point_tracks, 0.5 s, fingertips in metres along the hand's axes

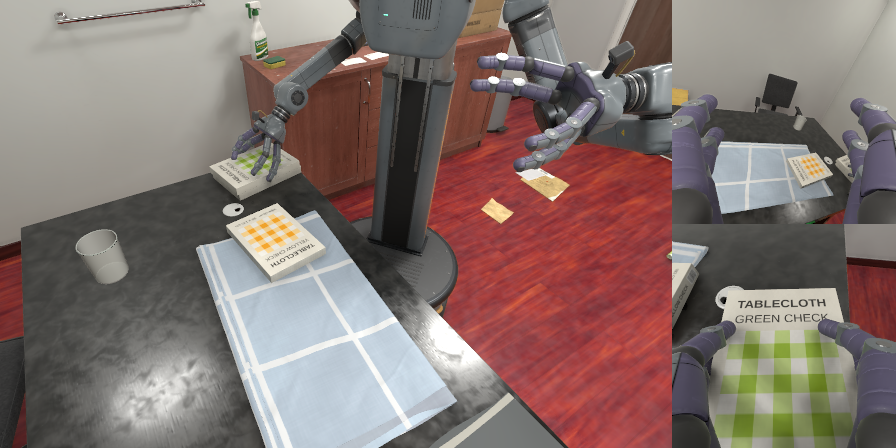R -288 -198 1351, -56 83 5, -67 -49 57, 98, tips 22 -67 180, 22 50 178, -22 90 173, -22 -95 170. L 257 -171 624, -98 16 -8, -18 -83 53, 151, tips 22 88 176, 22 -88 176, -22 -88 176, -22 88 176. Camera 784, 0 -76 -65
0: (267.6, 132.3, 1.346)
1: (257.4, 170.2, 1.318)
2: (237.9, 155.8, 1.385)
3 thumb: (0.022, -0.067, 0.180)
4 index: (0.022, 0.050, 0.178)
5 middle: (-0.022, 0.090, 0.173)
6 ring: (-0.022, -0.095, 0.170)
10: (578.2, 99.2, 0.634)
11: (483.4, 74.0, 0.669)
12: (528.6, 151.6, 0.578)
13 thumb: (0.022, 0.088, 0.176)
14 index: (0.022, -0.088, 0.176)
15 middle: (-0.022, -0.088, 0.176)
16 ring: (-0.022, 0.088, 0.176)

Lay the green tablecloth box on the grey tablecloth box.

0: (267.8, 132.2, 1.347)
1: (259.8, 171.8, 1.312)
2: (236.0, 154.1, 1.393)
3 thumb: (0.022, -0.084, 0.175)
4 index: (0.022, 0.072, 0.178)
5 middle: (-0.022, 0.086, 0.175)
6 ring: (-0.022, -0.089, 0.173)
10: (578.3, 99.0, 0.634)
11: (483.5, 73.7, 0.669)
12: (528.7, 151.3, 0.578)
